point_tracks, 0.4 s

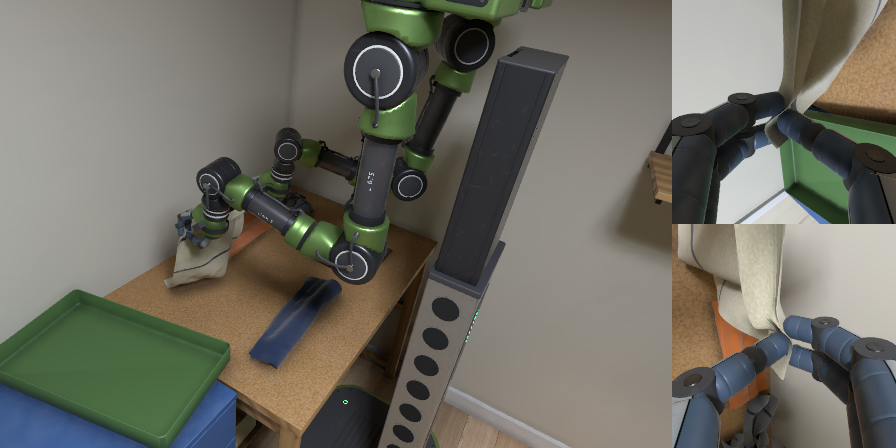R -261 -71 1312, -77 35 53, -53 -82 -23, 0, tips 0 -5 142, 12 8 145, -12 7 144. L -375 24 1132, -69 28 67, 46 88 10, 0, tips 0 4 141, 12 -8 144, -12 -8 144. Base. Camera 939, 13 -84 -52
0: (274.5, 182.5, 1.249)
1: (247.7, 201.6, 1.315)
2: (243.8, 196.0, 1.310)
3: (0.000, -0.005, 0.142)
4: (0.012, 0.008, 0.145)
5: (-0.012, 0.007, 0.144)
10: (210.2, 219.0, 1.051)
11: (188.1, 236.0, 1.133)
12: (184.3, 229.0, 1.131)
13: (0.000, 0.004, 0.141)
14: (0.012, -0.008, 0.144)
15: (-0.012, -0.008, 0.144)
base: (0.000, 0.000, 0.000)

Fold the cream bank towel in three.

0: (261.2, 169.1, 1.236)
1: (231.6, 185.1, 1.298)
2: (228.1, 179.0, 1.292)
3: (0.000, 0.009, 0.134)
4: (0.012, -0.006, 0.139)
5: (-0.012, -0.004, 0.139)
10: (191.5, 204.5, 1.034)
11: (167.6, 217.3, 1.115)
12: (164.1, 209.9, 1.111)
13: (0.000, -0.008, 0.134)
14: (0.012, 0.004, 0.139)
15: (-0.012, 0.002, 0.139)
